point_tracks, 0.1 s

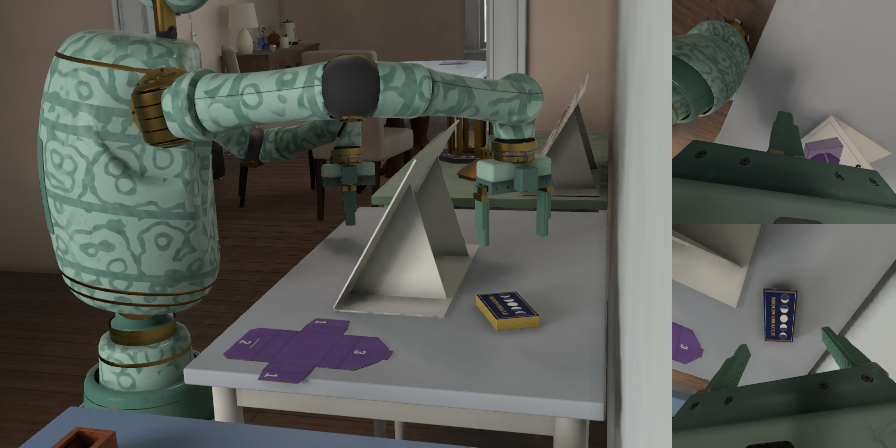R 284 14 1418, 4 96 26, 92 -14 36, 100. L 31 -8 1888, 5 100 4, 100 -5 5, 0. Base. Camera 530, -5 -97 -26
0: (512.9, 158.3, 1.387)
1: (479.9, 237.2, 1.396)
2: (543.6, 226.6, 1.439)
10: (346.6, 162.9, 1.883)
11: (354.1, 218.8, 1.889)
12: (344.8, 219.3, 1.888)
base: (0.000, 0.000, 0.000)

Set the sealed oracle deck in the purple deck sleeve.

0: (510.3, 191.7, 1.396)
1: (475.5, 268.5, 1.414)
2: (544.3, 259.5, 1.441)
10: (354.2, 162.9, 1.849)
11: (359.9, 220.1, 1.850)
12: (350.4, 220.3, 1.853)
